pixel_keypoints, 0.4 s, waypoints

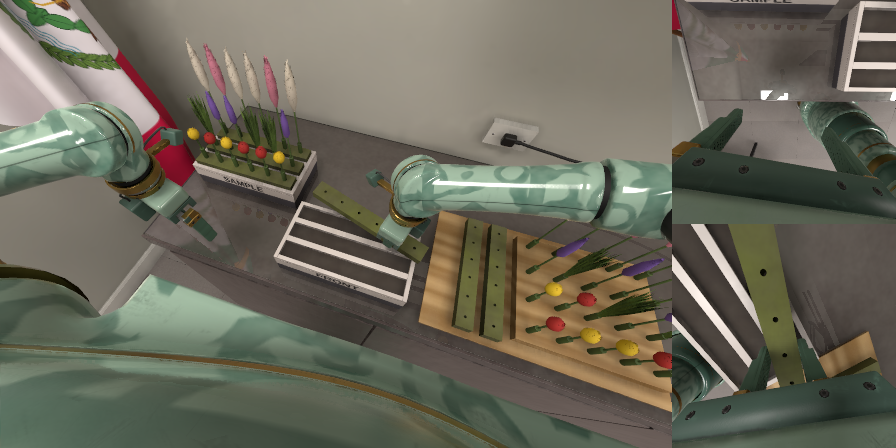R 128 23 590, 1 38 93, 58 -76 30, 38. L -284 -9 511, 3 45 89, 85 46 -27, 110. Base. Camera 640, 0 -50 -86

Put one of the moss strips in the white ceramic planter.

R558471530545519527551490524 L308436499376515500328469500 B500500500
